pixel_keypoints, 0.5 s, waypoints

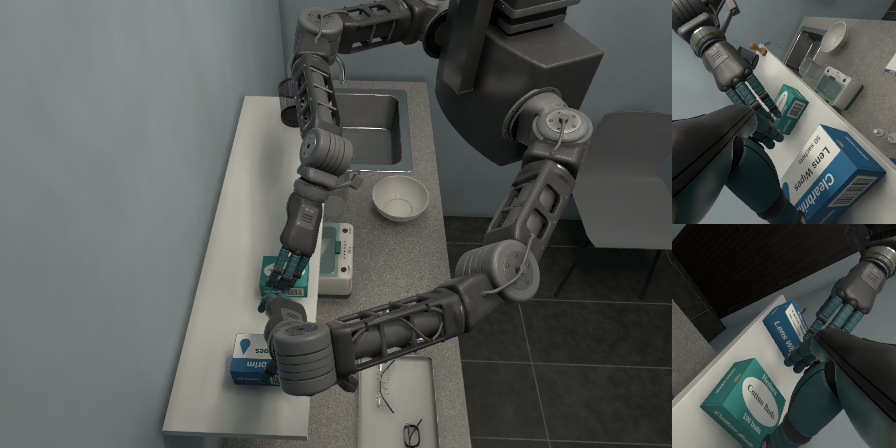R -95 70 972, -47 56 68, 0 77 -64, 96, tips 15 -11 123, 21 104 124, 4 104 125, -13 104 122. L -107 196 848, -47 54 70, -9 76 -64, 96, tips 15 11 123, 21 -105 124, 4 -104 125, -12 -103 122. Base. Camera 867, 0 -64 -77

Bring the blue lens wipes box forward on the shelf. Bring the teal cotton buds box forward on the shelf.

R510445459479469464477543461t500500500i500501500m500501500r500501500 L501622401459727407469622415t500499500i500500500m500499500r500499500 B500500500
